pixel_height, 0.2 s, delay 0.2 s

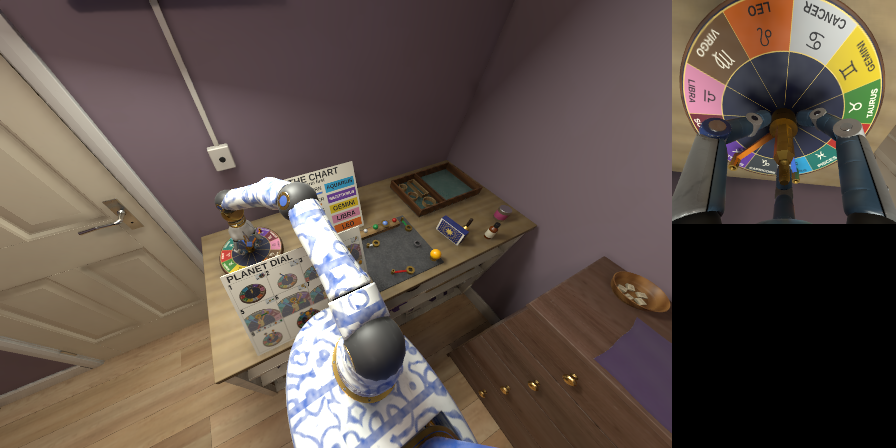R -353 753 527, -1 100 -1, -100 -1 -9, 34, tips 0 -25 146, 22 12 146, -21 12 146. Base. Camera 808, 0 76 65, 100 0 0

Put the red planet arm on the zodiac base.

R247243070500500500503t500499501i501500500m498502501 B500500500
